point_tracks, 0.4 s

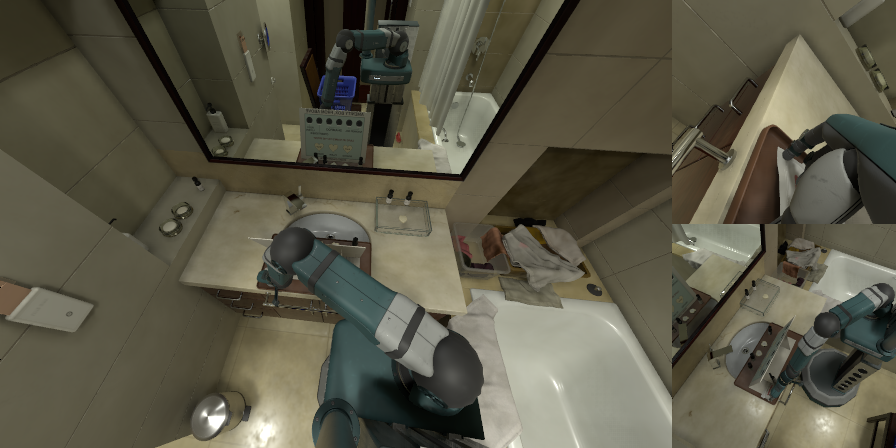R -279 255 986, 10 41 91, -94 -26 22, 57, tips 15 -2 125, 18 97 126, 6 43 75. Base. Head 8 55. Camera 1754, 0 -57 -82
0: (260.8, 275.4, 0.878)
1: (279.4, 283.6, 0.978)
2: (264.1, 278.1, 0.995)
3: (0.015, -0.002, 0.125)
4: (0.018, 0.097, 0.126)
5: (0.006, 0.043, 0.075)
base: (0.000, 0.000, 0.000)
head: (0.140, 0.959)

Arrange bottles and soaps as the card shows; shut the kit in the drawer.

0: (260.9, 275.4, 0.878)
1: (279.7, 283.7, 0.977)
2: (264.8, 278.4, 0.995)
4: (0.021, 0.094, 0.126)
head: (0.140, 0.957)
